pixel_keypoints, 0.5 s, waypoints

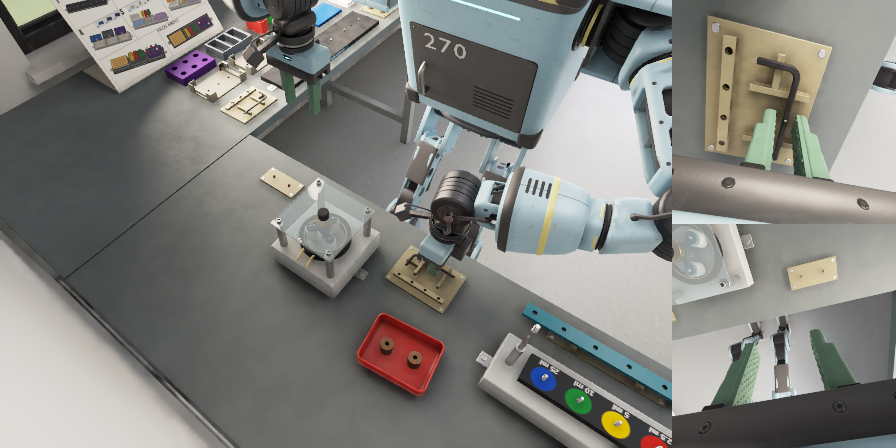R -64 -234 838, 3 60 80, -79 -48 39, 51. L 202 83 876, 3 60 80, 61 -64 46, 18. Base. Camera 781, -3 -60 -80

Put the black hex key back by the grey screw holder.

R459231500 L614482447612522462594558443 B500500500
